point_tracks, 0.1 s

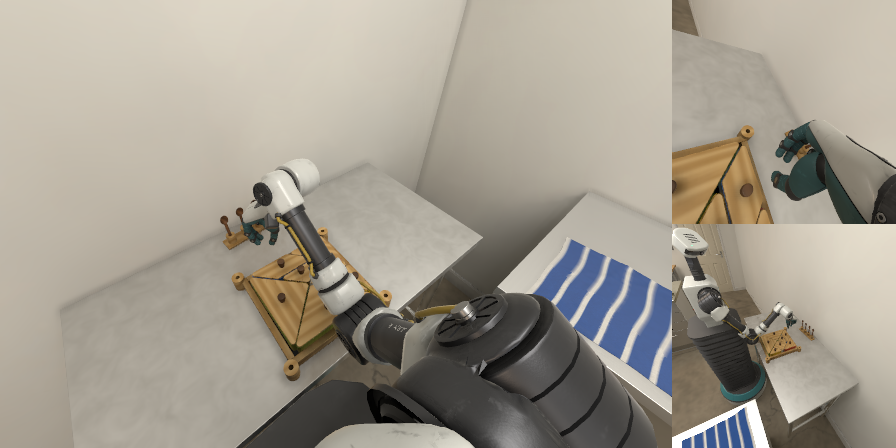R -181 40 696, 1 70 72, -97 -16 17, 19, tips 15 30 124, 24 64 125, 6 64 125, -10 40 66, -22 39 60. Base. Head -40 46. Camera 1530, 0 -69 -72
0: (253.7, 203.4, 0.610)
1: (271.4, 240.0, 0.692)
2: (257.1, 237.4, 0.699)
3: (0.015, 0.030, 0.124)
4: (0.024, 0.064, 0.125)
5: (0.006, 0.064, 0.125)
6: (-0.010, 0.040, 0.066)
7: (-0.022, 0.039, 0.060)
base: (0.000, 0.000, 0.000)
head: (-0.698, 0.803)

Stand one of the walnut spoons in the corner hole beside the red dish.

0: (248.4, 184.3, 0.644)
1: (265.3, 222.2, 0.724)
2: (252.8, 217.9, 0.736)
3: (0.015, 0.029, 0.124)
6: (-0.010, 0.040, 0.067)
7: (-0.021, 0.039, 0.060)
